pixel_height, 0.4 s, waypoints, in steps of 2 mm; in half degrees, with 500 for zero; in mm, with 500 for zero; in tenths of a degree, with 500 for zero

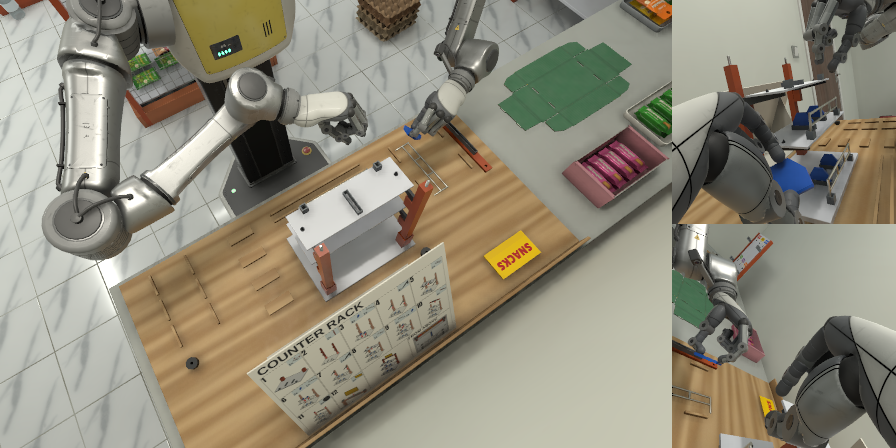R 25 628 462, 47 87 -11, 88 -45 16, 8, tips 16 33 133, 17 66 134, 7 47 79, -11 44 70. L 173 742 554, -60 74 -31, 20 52 83, 19, tips 16 -26 122, 18 -74 124, 7 -48 68, -11 -46 60. Base. Camera 1701, -2 92 38, 100 2 0

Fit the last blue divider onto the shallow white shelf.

R372118515499486473505t500497501i499506501m500500500r500500501 L400124483497503504486t500495498i501506498m500500501r500500500 B500501500
